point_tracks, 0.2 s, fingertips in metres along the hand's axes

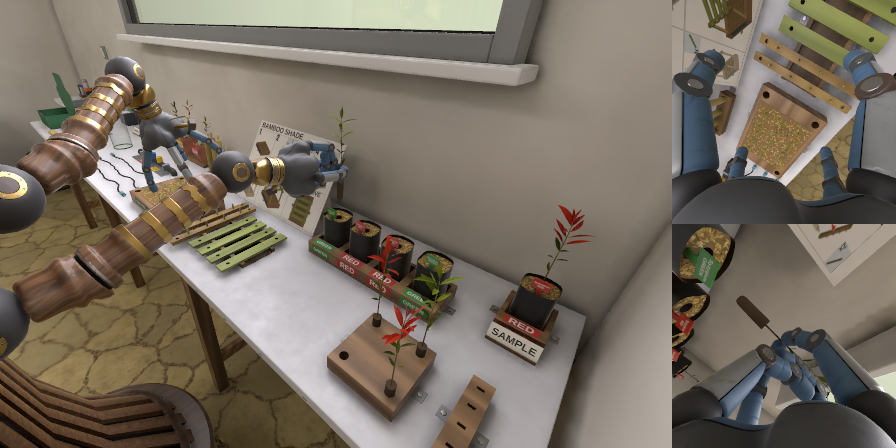R 8 -141 804, 75 -14 65, 19 -90 -40, 0, tips 0 34 115, 8 0 177, 0 -7 140, -10 0 178. L -446 -162 953, 22 69 69, 49 53 -69, 195, tips 0 110 179, 110 0 179, 0 -110 179, -110 0 179. Base. Camera 561, 2 -85 -53
0: (299.5, 169.0, 0.726)
1: (337.3, 171.5, 0.808)
2: (338.8, 163.9, 0.800)
3 thumb: (0.000, 0.034, 0.115)
4 index: (0.008, 0.000, 0.177)
5 middle: (0.000, -0.007, 0.140)
6 ring: (-0.010, 0.000, 0.178)
10: (164.3, 134.2, 0.871)
11: (194.2, 185.4, 0.879)
12: (182.1, 155.7, 1.028)
13 thumb: (0.000, 0.110, 0.179)
14 index: (0.110, 0.000, 0.179)
15 middle: (0.000, -0.110, 0.179)
16 ring: (-0.110, 0.000, 0.179)
base: (0.000, 0.000, 0.000)

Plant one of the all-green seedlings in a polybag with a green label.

0: (299.1, 172.7, 0.739)
1: (336.5, 174.7, 0.821)
2: (337.9, 167.2, 0.812)
3 thumb: (0.000, 0.034, 0.118)
4 index: (0.001, 0.000, 0.173)
5 middle: (0.000, -0.011, 0.134)
6 ring: (-0.004, 0.001, 0.175)
10: (164.2, 134.2, 0.870)
11: (194.1, 185.4, 0.879)
12: (182.1, 155.7, 1.027)
